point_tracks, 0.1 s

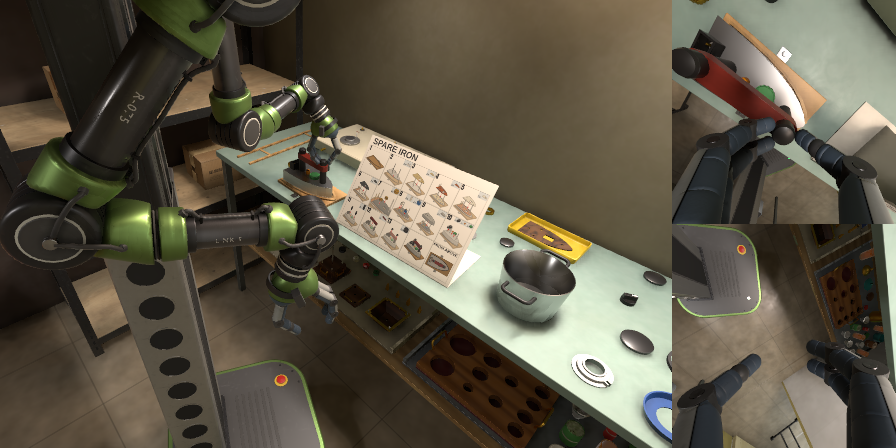R -49 190 798, 25 72 65, 90 -41 11, 49, tips 0 -34 146, 12 32 147, -12 32 147. L -42 -218 1372, -5 80 59, 97 17 -16, 21, tips 0 20 145, 12 -18 146, -12 -17 146. Base. Camera 775, 4 -81 -59
0: (290.9, 281.5, 0.720)
1: (294.1, 327.4, 0.794)
2: (326.2, 311.9, 0.802)
3: (0.000, -0.034, 0.146)
4: (0.012, 0.032, 0.147)
5: (-0.012, 0.032, 0.147)
10: (323.6, 124.9, 1.301)
11: (328.4, 159.4, 1.369)
12: (316.7, 157.6, 1.375)
13: (0.000, 0.020, 0.145)
14: (0.012, -0.018, 0.146)
15: (-0.012, -0.017, 0.146)
base: (0.000, 0.000, 0.000)

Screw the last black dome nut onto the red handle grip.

0: (290.9, 281.4, 0.720)
1: (294.1, 327.4, 0.794)
2: (326.3, 311.9, 0.802)
4: (0.012, 0.033, 0.147)
5: (-0.012, 0.033, 0.147)
10: (323.9, 116.7, 1.284)
11: (330.7, 152.3, 1.351)
12: (315.0, 150.0, 1.360)
13: (0.000, 0.027, 0.145)
14: (0.012, -0.026, 0.146)
15: (-0.012, -0.025, 0.146)
